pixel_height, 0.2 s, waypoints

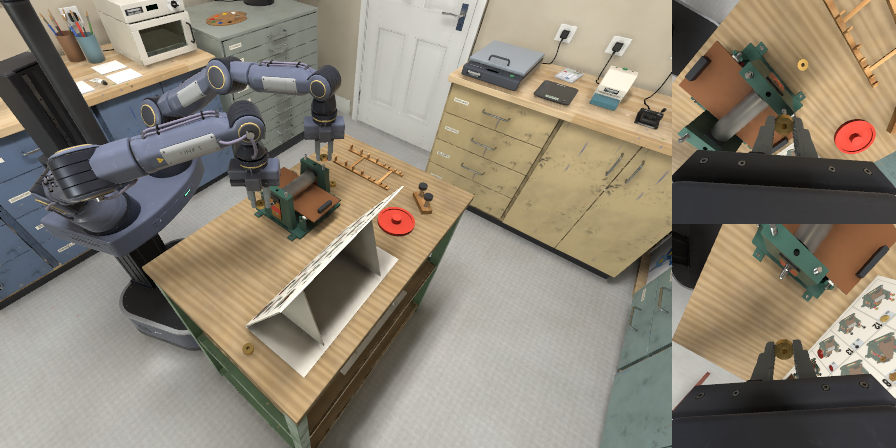R -169 578 591, -1 100 1, 100 1 6, 23. L -16 592 812, 0 100 1, 100 0 10, 23. Base. Camera 777, 3 74 67, 100 -4 0

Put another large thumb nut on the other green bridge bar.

R272190195499483499490 L323157177500500500490 B500500500
